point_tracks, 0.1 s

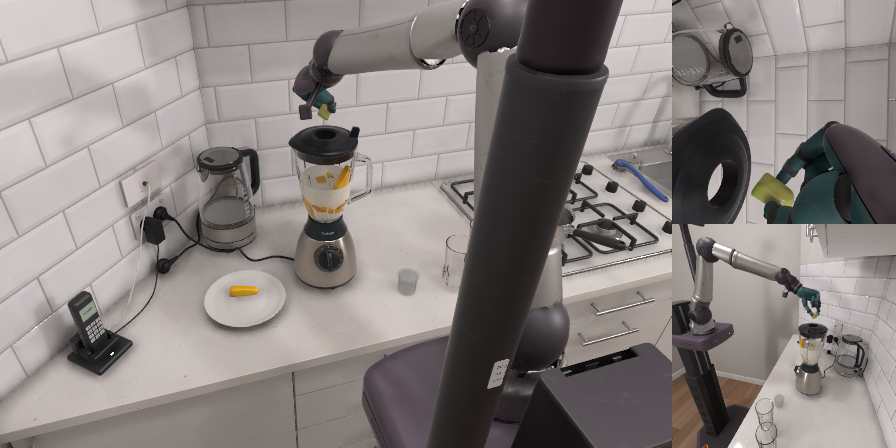R -25 -254 1084, 37 29 88, -82 -35 46, 9, tips 15 30 125, 15 62 125, 7 45 65, -10 42 59, -21 41 53. Camera 1805, 1 -81 -59
0: (299.6, 74.8, 0.978)
1: (328.9, 107.1, 1.078)
2: (318.1, 103.9, 1.091)
3: (0.015, 0.030, 0.125)
4: (0.015, 0.062, 0.125)
5: (0.007, 0.045, 0.065)
6: (-0.010, 0.042, 0.059)
7: (-0.021, 0.041, 0.053)

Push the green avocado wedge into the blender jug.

0: (302.9, 74.9, 0.982)
1: (330.3, 105.9, 1.084)
2: (322.8, 103.8, 1.093)
3: (0.016, 0.035, 0.124)
4: (0.016, 0.057, 0.124)
5: (0.007, 0.045, 0.066)
6: (-0.010, 0.042, 0.058)
